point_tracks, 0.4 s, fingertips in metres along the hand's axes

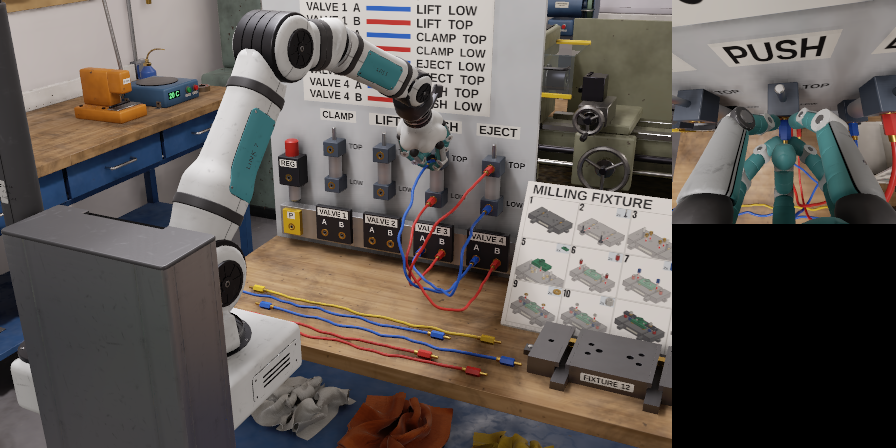R 204 -142 1691, 26 50 83, 17 82 -54, 24, tips 0 -21 146, 21 -6 147, 2 17 146, 12 -17 93, -13 4 144. Base. Camera 799, -3 -93 -38
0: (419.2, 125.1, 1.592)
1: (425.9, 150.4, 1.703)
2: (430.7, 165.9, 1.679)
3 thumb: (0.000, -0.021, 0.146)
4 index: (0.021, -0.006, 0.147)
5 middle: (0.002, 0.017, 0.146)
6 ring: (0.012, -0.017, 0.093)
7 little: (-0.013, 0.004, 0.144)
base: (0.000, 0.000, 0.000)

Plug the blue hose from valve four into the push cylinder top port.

0: (418.2, 128.7, 1.589)
1: (426.1, 156.3, 1.696)
2: (429.1, 166.1, 1.682)
3 thumb: (0.000, -0.025, 0.147)
4 index: (0.024, -0.007, 0.146)
5 middle: (-0.003, 0.000, 0.136)
6 ring: (0.012, -0.017, 0.094)
7 little: (0.003, 0.004, 0.135)
